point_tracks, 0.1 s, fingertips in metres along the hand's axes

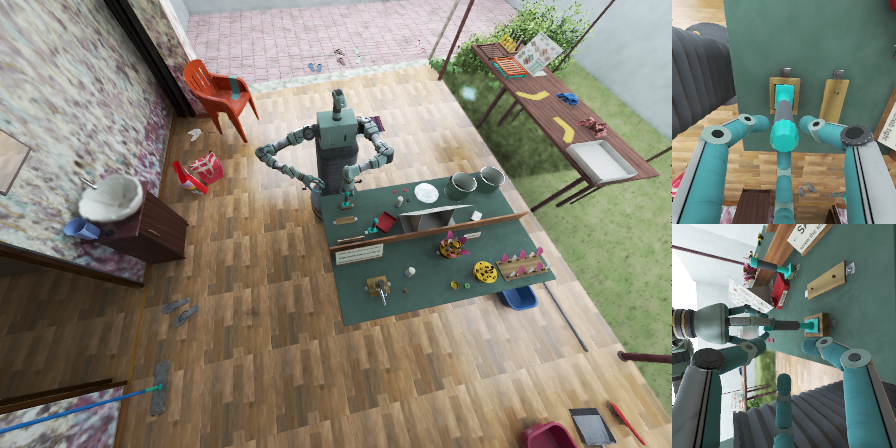R -103 -267 1639, 87 41 28, -30 -1 95, 48, tips 0 -32 146, 28 16 146, -27 16 146. L 83 -229 1663, -2 44 90, 69 65 -31, 41, tips 0 29 146, 25 -14 147, -25 -14 146. Base. Camera 1570, 2 -45 -89
0: (306.0, 178.9, 1.605)
1: (322.0, 185.8, 1.606)
2: (319.8, 187.1, 1.671)
3 thumb: (0.000, -0.032, 0.146)
4 index: (0.028, 0.016, 0.146)
5 middle: (-0.027, 0.016, 0.146)
10: (347.3, 182.3, 1.556)
11: (349.1, 194.7, 1.654)
12: (343.3, 189.6, 1.673)
13 thumb: (0.000, 0.029, 0.146)
14 index: (0.025, -0.014, 0.147)
15 middle: (-0.025, -0.014, 0.146)
base: (0.000, 0.000, 0.000)

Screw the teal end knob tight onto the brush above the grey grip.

5 middle: (-0.028, 0.015, 0.146)
10: (347.2, 182.2, 1.556)
11: (350.2, 192.9, 1.661)
12: (342.1, 191.2, 1.666)
13 thumb: (0.000, 0.028, 0.147)
14 index: (0.024, -0.014, 0.147)
